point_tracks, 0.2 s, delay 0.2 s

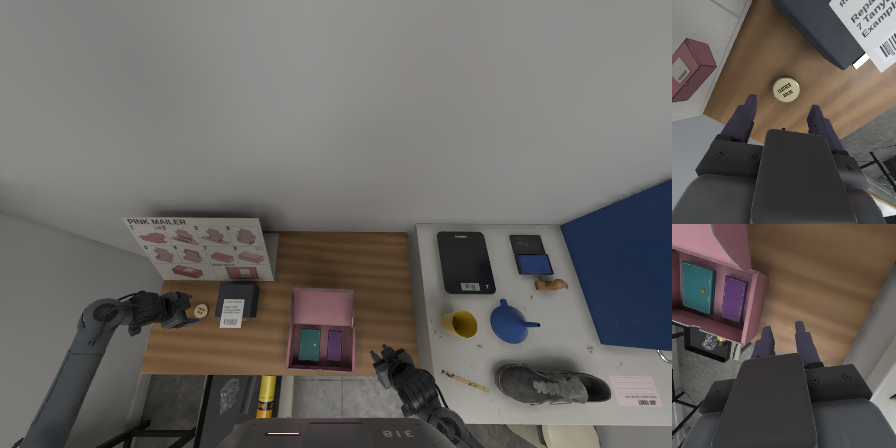R 134 391 736, -21 12 97, 91 -35 24, 32. L -491 288 815, -1 34 94, 45 84 -30, 74. Base. Head 0 69. Camera 1748, 0 -36 -93
0: (397.5, 371.0, 0.619)
1: (371.8, 356.3, 0.730)
2: (386.6, 348.1, 0.742)
10: (165.6, 308.5, 0.702)
11: (192.5, 322.3, 0.801)
12: (185.0, 295.9, 0.829)
base: (0.000, 0.000, 0.000)
head: (-0.001, 1.200)

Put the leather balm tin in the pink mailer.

0: (397.4, 370.9, 0.619)
1: (371.7, 356.2, 0.729)
2: (386.6, 348.0, 0.742)
10: (178.4, 308.8, 0.758)
11: (202.1, 321.5, 0.857)
12: (194.7, 296.9, 0.885)
head: (0.000, 1.200)
